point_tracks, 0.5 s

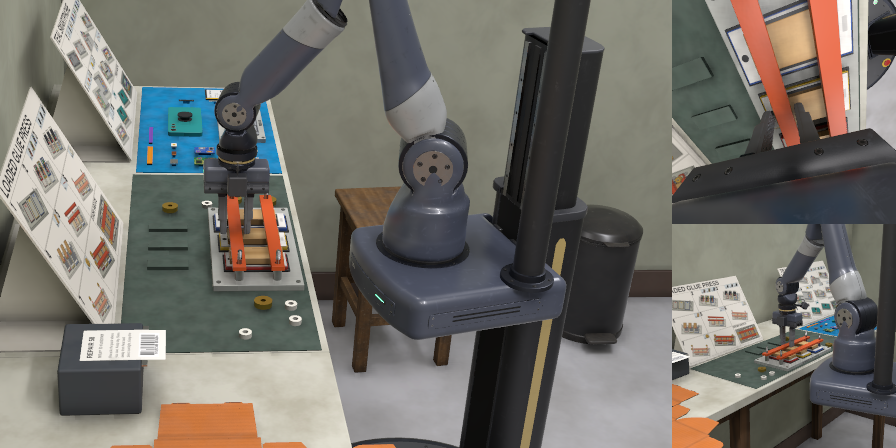R -178 3 1907, -6 89 44, 99 0 14, 30. Base. Camera 900, 7 -90 -44
0: (235.6, 162.4, 1.853)
1: (219.9, 224.9, 1.903)
2: (248.5, 224.8, 1.910)
base: (0.000, 0.000, 0.000)

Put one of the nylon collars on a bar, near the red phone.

0: (236.8, 153.5, 1.826)
1: (220.8, 217.1, 1.875)
2: (249.8, 217.1, 1.882)
